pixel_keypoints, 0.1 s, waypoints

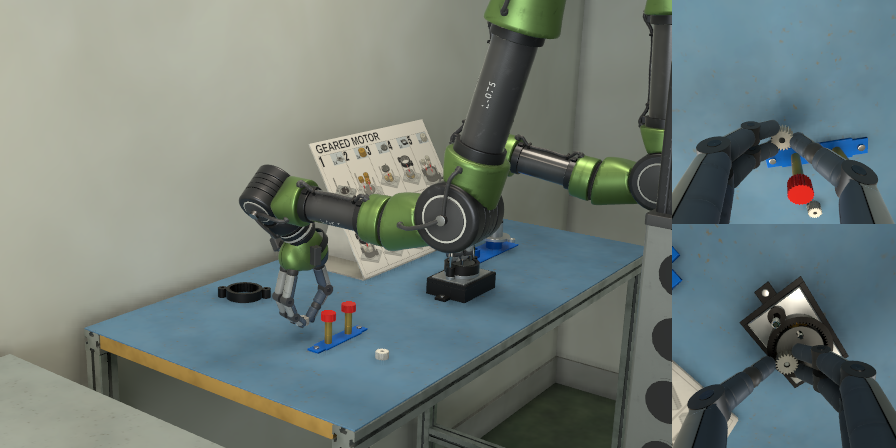R 235 55 1925, -1 97 24, 37 23 -90, 17, tips 0 -17 145, 12 16 147, -12 17 147. L -56 157 1666, -1 96 27, 81 -15 57, 10, tips 0 14 145, 12 -13 146, -12 -12 146. Base. Camera 646, 1 -96 -27

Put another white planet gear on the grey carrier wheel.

R619445500612529501623537497t500495500i500504500m500504500 L467536499472633498462637501t500488495i500510496m500509496 B500500500
